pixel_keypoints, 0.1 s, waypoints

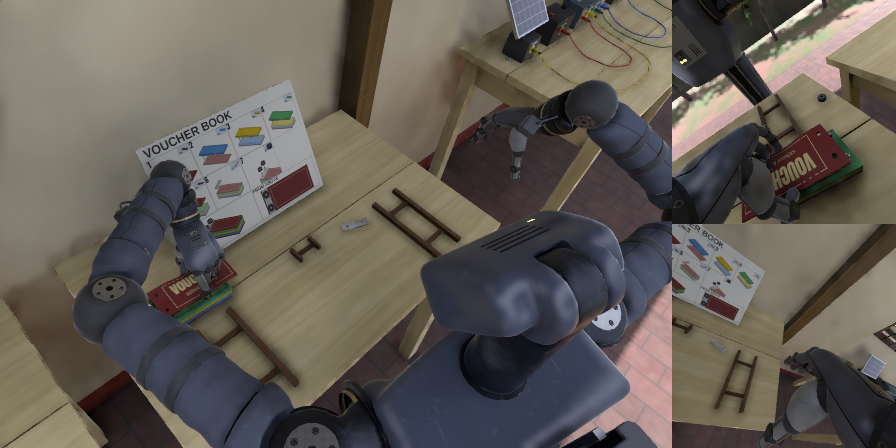R 315 -134 943, -10 63 77, -47 -71 52, 96, tips 15 -12 123, 21 106 124, 4 106 125, -13 107 122, -28 104 102. L -290 121 974, -21 68 70, -66 -63 41, 38, tips 16 -11 114, 15 -83 116, 6 -44 67, -10 -41 60, -22 -41 54. Base. Camera 928, 10 -63 -77

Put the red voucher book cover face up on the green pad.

R682324500 L350541500345586496356607503t499497500i500503500m500500500r500500498l500499499 B500500500
